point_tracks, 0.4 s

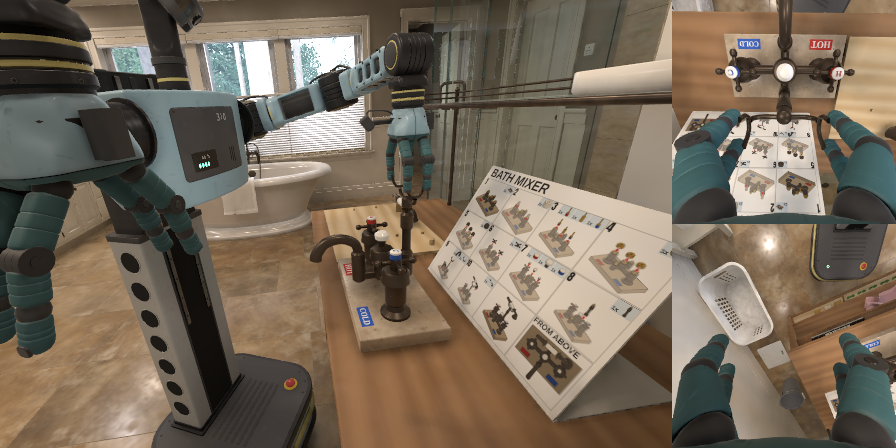R -179 40 243, 7 93 36, 29 -36 89, 112, tips 19 -66 131, 19 66 131, -19 66 131, -19 -66 131. L 144 -91 604, 8 93 35, -12 -34 93, 90, tips 18 53 131, 19 -53 132, -19 -53 131, -19 53 132. Base. Camera 416, -7 -93 -36
0: (53.7, 116.0, 0.200)
1: (12.8, 327.6, 0.185)
2: (175.5, 239.4, 0.301)
3: (0.019, -0.066, 0.131)
4: (0.019, 0.066, 0.131)
5: (-0.019, 0.066, 0.131)
6: (-0.019, -0.066, 0.131)
10: (406.8, 114.5, 0.562)
11: (397.7, 172.5, 0.655)
12: (416.6, 183.6, 0.553)
13: (0.018, 0.053, 0.131)
14: (0.019, -0.053, 0.132)
15: (-0.019, -0.053, 0.131)
16: (-0.019, 0.053, 0.132)
base: (0.000, 0.000, 0.000)

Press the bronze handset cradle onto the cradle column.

0: (53.8, 115.9, 0.200)
1: (12.6, 327.4, 0.185)
2: (175.4, 239.4, 0.301)
10: (406.9, 117.6, 0.564)
11: (398.9, 175.7, 0.651)
12: (415.2, 185.6, 0.562)
13: (0.018, 0.031, 0.132)
14: (0.019, -0.021, 0.131)
15: (-0.019, -0.022, 0.130)
16: (-0.019, 0.021, 0.131)
